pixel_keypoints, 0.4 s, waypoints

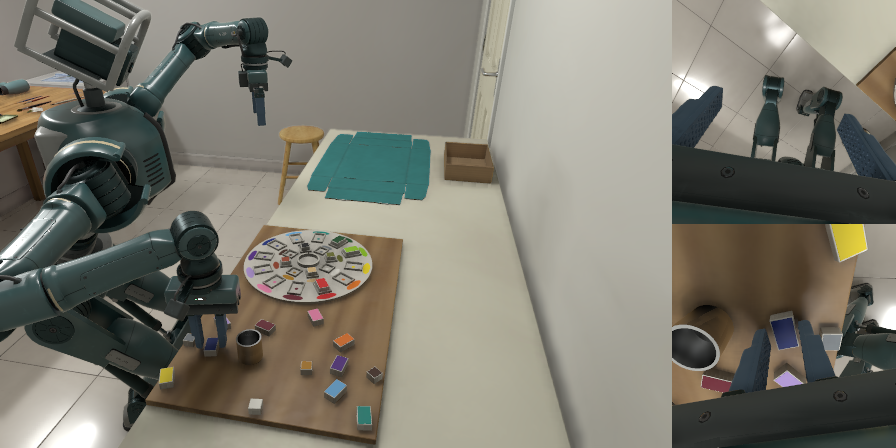R -216 199 814, -1 87 49, -100 2 -5, 28. L -207 -295 1264, -1 87 48, 24 47 -85, 110. Base. Camera 607, 1 -87 -48

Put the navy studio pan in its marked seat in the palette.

R366591504 B500500500
